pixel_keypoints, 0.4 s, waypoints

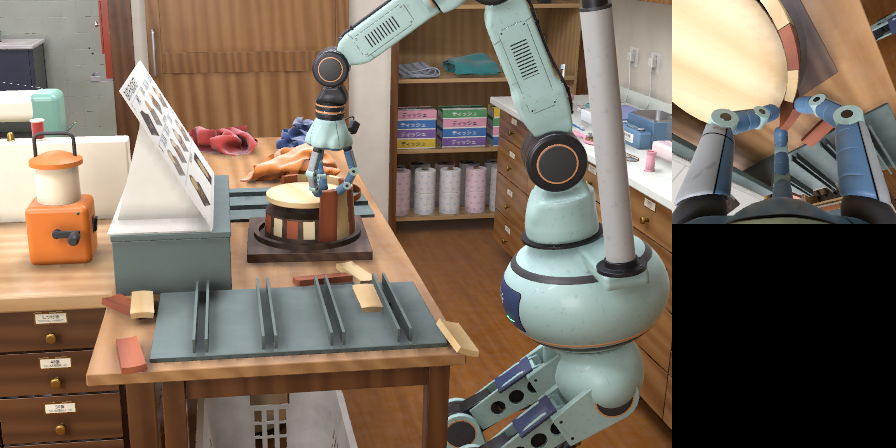R -19 -74 1856, -4 94 32, 43 31 -85, 27, tips 0 -15 143, 24 9 145, -23 9 146. Base. Camera 633, 0 -95 -30

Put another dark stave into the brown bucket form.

R492367501486448498493455504t500501500i488498496m512498496 B500500500
